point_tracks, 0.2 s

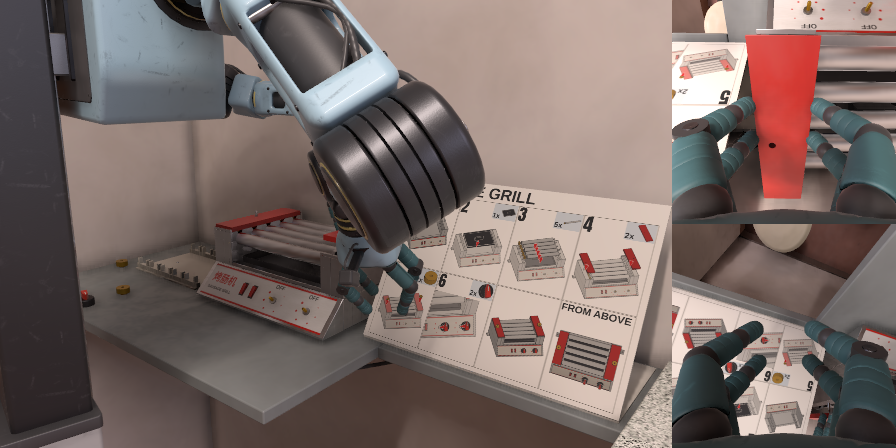R 71 102 838, 29 77 57, -91 4 40, 36, tips 19 -26 131, 19 26 131, -19 26 131, -19 -26 131. L 43 6 1087, 0 97 24, -76 -16 63, 46, tips 18 30 130, 19 -32 131, -19 -32 131, -19 30 130. Base. Camera 445, -1 -97 -24
0: (363.3, 230.4, 0.769)
1: (404.7, 295.8, 0.826)
2: (367.0, 295.5, 0.849)
3: (0.019, -0.026, 0.131)
4: (0.019, 0.026, 0.131)
5: (-0.019, 0.026, 0.131)
6: (-0.019, -0.026, 0.131)
10: (359.3, 160.7, 1.057)
11: (344.8, 223.5, 1.107)
12: (373.3, 229.3, 1.066)
13: (0.018, 0.030, 0.130)
14: (0.019, -0.032, 0.131)
15: (-0.019, -0.032, 0.131)
16: (-0.019, 0.030, 0.130)
base: (0.000, 0.000, 0.000)

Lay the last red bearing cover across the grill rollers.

0: (363.3, 230.4, 0.769)
1: (404.8, 295.8, 0.826)
2: (366.9, 295.5, 0.849)
10: (358.5, 161.6, 1.058)
11: (347.6, 225.1, 1.103)
12: (369.6, 229.4, 1.071)
13: (0.018, 0.012, 0.126)
14: (0.019, -0.001, 0.121)
15: (-0.019, -0.001, 0.121)
16: (-0.019, 0.001, 0.121)
